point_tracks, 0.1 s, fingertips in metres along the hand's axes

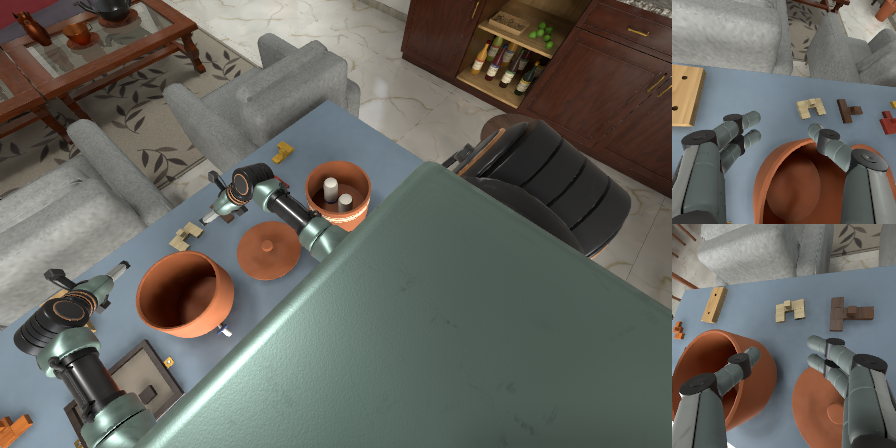R -341 -26 795, -67 31 68, 44 -56 70, 51, tips 0 -35 145, 12 33 146, -12 34 147. L -550 126 695, -32 -20 93, 74 -66 11, 52, tips 0 35 146, 12 -34 147, -12 -34 147. Base. Camera 915, 0 -47 -88
0: (231.4, 198.2, 0.714)
1: (203.6, 221.0, 0.770)
2: (222.5, 207.2, 0.820)
3 thumb: (0.000, -0.035, 0.145)
4 index: (0.012, 0.033, 0.146)
5 middle: (-0.012, 0.034, 0.147)
10: (86.4, 295.7, 0.583)
11: (122.8, 264.5, 0.699)
12: (98.3, 284.5, 0.690)
13 thumb: (0.000, 0.035, 0.146)
14 index: (0.012, -0.034, 0.147)
15 middle: (-0.012, -0.034, 0.147)
base: (0.000, 0.000, 0.000)

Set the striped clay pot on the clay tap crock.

0: (231.4, 198.0, 0.714)
1: (203.6, 221.0, 0.770)
2: (222.6, 207.1, 0.820)
3 thumb: (0.000, -0.036, 0.146)
5 middle: (-0.012, 0.035, 0.147)
10: (102.4, 291.0, 0.597)
11: (143.1, 260.4, 0.712)
12: (120.6, 278.5, 0.712)
